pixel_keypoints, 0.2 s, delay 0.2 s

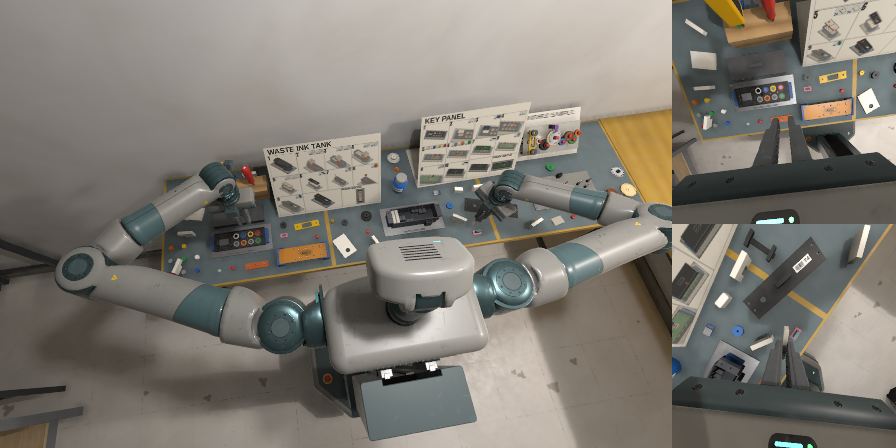R 532 -26 1255, 5 35 93, 54 78 -32, 8. L -296 -13 1093, 0 38 93, 99 -15 6, 16. Base. Camera 1265, -1 -38 -92

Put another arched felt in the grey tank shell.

R619465499608482498613484503 L397469500413491500402494500 B500500500
